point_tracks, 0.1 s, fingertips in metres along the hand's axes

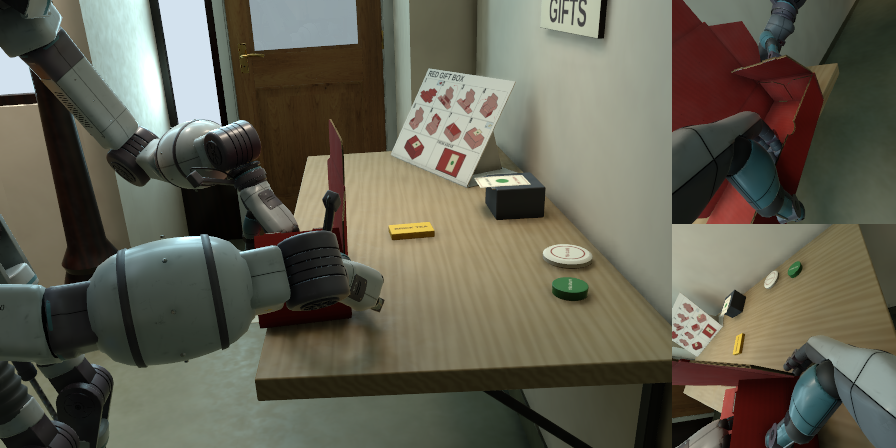R -10 84 989, -39 -1 92, 84 41 36, 98, tips 19 2 153, 30 123 155, 6 120 154. L -122 91 1157, -3 90 44, -80 -28 52, 59, tips 23 -5 155, 29 -78 151, 6 -91 151. Base. Camera 517, -7 -93 -36
0: (360.0, 281.2, 0.878)
1: (298.3, 259.8, 0.968)
2: (358.8, 287.2, 1.010)
3 thumb: (0.019, 0.002, 0.153)
4 index: (0.030, 0.123, 0.155)
5 middle: (0.006, 0.120, 0.154)
10: (270.6, 213.9, 1.104)
11: (256.6, 263.6, 1.178)
12: (287.2, 276.8, 1.137)
13 thumb: (0.023, -0.005, 0.155)
14 index: (0.029, -0.078, 0.151)
15 middle: (0.006, -0.091, 0.151)
base: (0.000, 0.000, 0.000)

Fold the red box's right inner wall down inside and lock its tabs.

0: (349.6, 276.8, 0.884)
1: (297.2, 263.9, 0.986)
2: (358.6, 286.1, 1.012)
3 thumb: (0.022, 0.006, 0.153)
4 index: (0.030, 0.121, 0.155)
5 middle: (0.006, 0.116, 0.154)
10: (272.6, 220.2, 1.111)
11: (256.0, 267.8, 1.187)
12: (289.0, 283.2, 1.143)
13 thumb: (0.022, -0.004, 0.154)
14 index: (0.029, -0.087, 0.154)
15 middle: (0.006, -0.093, 0.154)
